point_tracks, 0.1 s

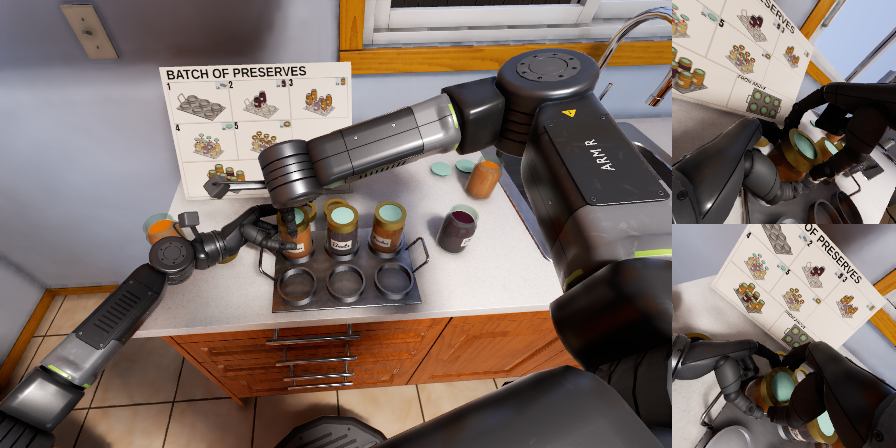R -86 -13 608, -1 65 76, -13 -76 64, 54, tips 13 10 124, 23 79 125, 6 80 125, -11 43 56, -22 41 51. L -89 13 637, 96 19 20, -2 76 -65, 59, tips 15 -10 124, 24 -84 126, 6 -84 125, -10 -43 56, -22 -42 51. Base. Head -20 50. Camera 566, 0 -64 -76
0: (283.5, 167.9, 0.516)
1: (291.4, 230.8, 0.584)
2: (289.9, 202.4, 0.632)
3: (0.013, 0.010, 0.124)
4: (0.023, 0.079, 0.125)
5: (0.006, 0.080, 0.125)
6: (-0.011, 0.043, 0.056)
7: (-0.022, 0.041, 0.051)
10: (230.8, 217.9, 0.613)
11: (289.0, 245.2, 0.611)
12: (293.3, 215.1, 0.663)
13: (0.015, -0.010, 0.124)
14: (0.024, -0.084, 0.126)
15: (0.006, -0.084, 0.125)
16: (-0.010, -0.043, 0.056)
17: (-0.022, -0.042, 0.051)
base: (0.000, 0.000, 0.000)
head: (-0.351, 0.868)

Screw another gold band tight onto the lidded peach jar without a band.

0: (282.9, 168.1, 0.516)
1: (283.5, 227.1, 0.590)
2: (297.4, 205.8, 0.626)
3: (0.018, 0.043, 0.117)
4: (0.022, 0.066, 0.123)
5: (0.007, 0.061, 0.120)
7: (-0.022, 0.042, 0.051)
10: (230.5, 218.1, 0.613)
11: (289.3, 242.4, 0.616)
12: (292.7, 218.0, 0.658)
13: (0.016, -0.045, 0.116)
14: (0.022, -0.066, 0.124)
15: (0.006, -0.066, 0.121)
17: (-0.021, -0.042, 0.051)
